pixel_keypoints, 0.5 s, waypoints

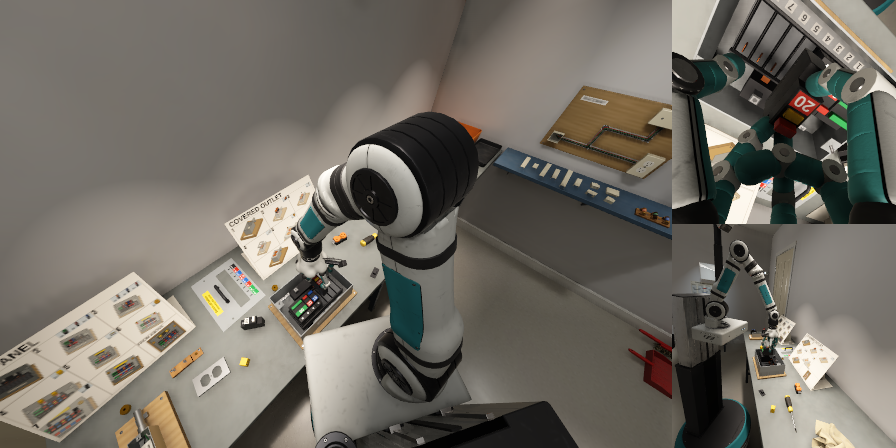R -76 186 791, 0 63 78, -89 36 -29, 49, tips 0 -61 147, 41 -14 148, -12 -17 93, -10 12 150, -15 -4 150. Base. Camera 921, 0 -64 -77

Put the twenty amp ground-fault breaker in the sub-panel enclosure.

R476555509485576505471586509t500500500i488504497m500500500r504497498l507500497 B500500500
